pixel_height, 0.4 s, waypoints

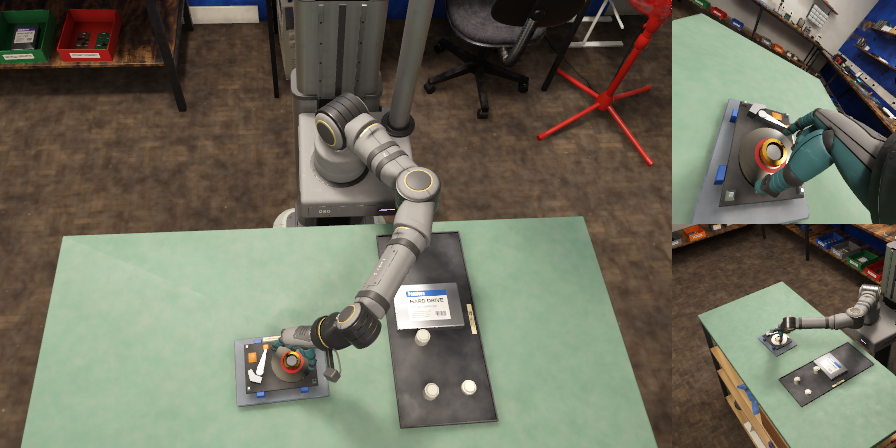R -52 1135 338, -11 97 -20, -91 -2 41, 49, tips 12 -3 104, 12 82 106, 5 37 62. Base. Camera 1190, 3 87 50, 100 -3 0

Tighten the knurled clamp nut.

R284357056524500495501t500500500i500500500m500500500 B500500500
